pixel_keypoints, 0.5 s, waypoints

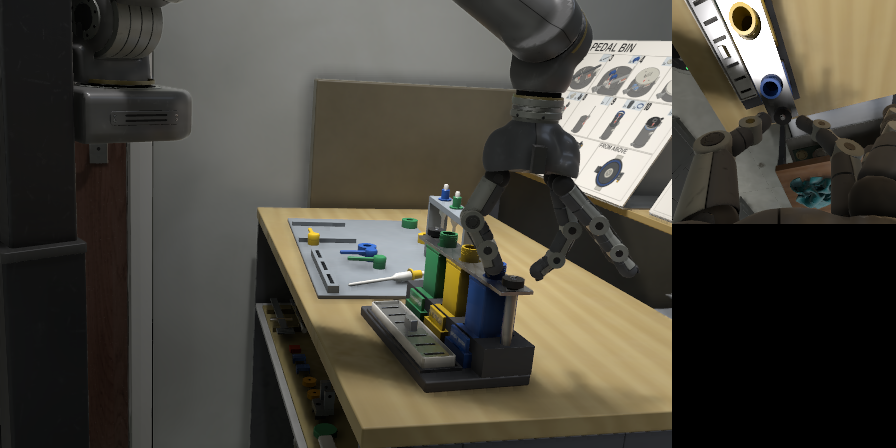R 227 46 899, -6 97 24, 99 9 -9, 33, tips 0 -29 176, 30 124 157, 0 27 178, -30 124 157. Base. Camera 1234, 6 -97 -24

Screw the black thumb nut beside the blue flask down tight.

R690421503665567479690556527t500500500i500500500m500500500r500500500 B500500500
